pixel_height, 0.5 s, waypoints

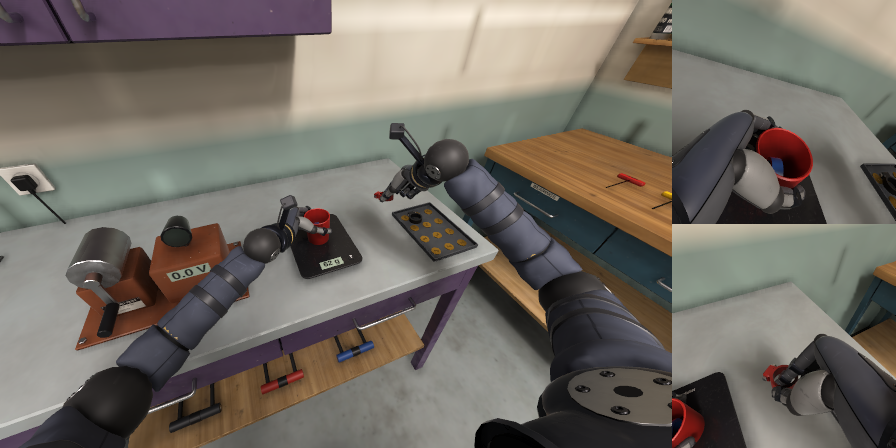R 126 378 550, -52 84 15, 42 9 90, 0, tips 16 41 124, 17 52 126, 6 44 66, -10 42 59, -22 41 54. L -39 461 543, 78 50 38, 44 0 -90, 56, tips 15 -11 124, 21 -81 125, 4 -82 126, -13 -84 122, -27 -80 109. Camera 530, 0 65 76, 100 0 0

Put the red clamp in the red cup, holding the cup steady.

R345199152495458505500t501504498i500497499m500500500r500500500l501500500 L321222070500500500497t500498500i500500500m500502500r500502500l500500500
